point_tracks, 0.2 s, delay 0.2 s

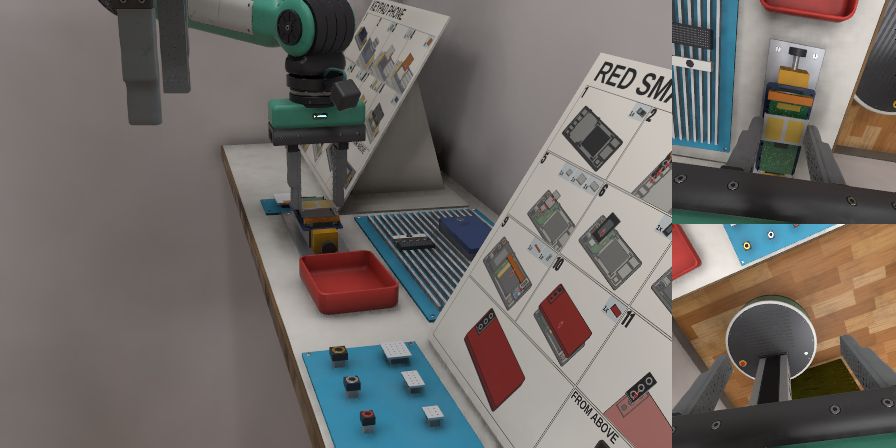R -125 -96 576, 0 94 33, 2 33 -94, 110. L -23 -33 996, 0 94 33, -98 7 -20, 42. Camera 356, 0 -94 -33
0: (148.6, -90.2, 0.537)
1: (176.2, 75.4, 0.638)
2: (142.1, 106.7, 0.515)
10: (315.2, 99.8, 0.956)
11: (291.6, 197.8, 0.990)
12: (340.7, 194.5, 1.002)

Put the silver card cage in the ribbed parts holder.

0: (149.0, -90.1, 0.537)
1: (176.5, 75.4, 0.638)
2: (142.3, 106.8, 0.515)
10: (359.5, 94.9, 0.923)
11: (337.4, 196.1, 0.958)
12: (380.0, 193.2, 0.968)
